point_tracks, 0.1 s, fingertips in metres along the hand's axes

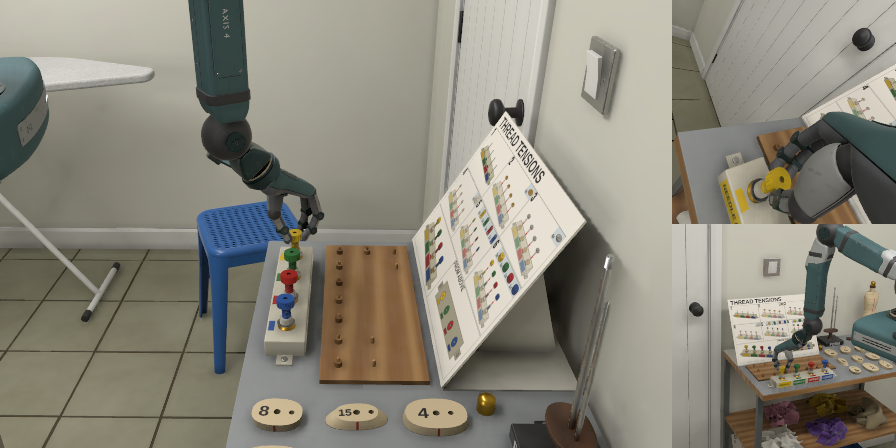R -75 16 1128, 1 89 46, 86 -24 46, 15, tips 8 33 123, 23 62 124, 5 63 124. Camera 615, 0 -89 -46
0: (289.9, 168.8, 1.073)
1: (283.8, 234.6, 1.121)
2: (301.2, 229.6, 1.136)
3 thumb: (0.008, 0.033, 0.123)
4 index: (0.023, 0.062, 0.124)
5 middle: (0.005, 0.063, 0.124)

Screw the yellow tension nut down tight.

0: (293.3, 175.1, 1.052)
1: (287.2, 232.9, 1.124)
2: (298.4, 231.4, 1.128)
3 thumb: (0.022, 0.062, 0.111)
4 index: (0.020, 0.043, 0.117)
5 middle: (0.005, 0.054, 0.120)
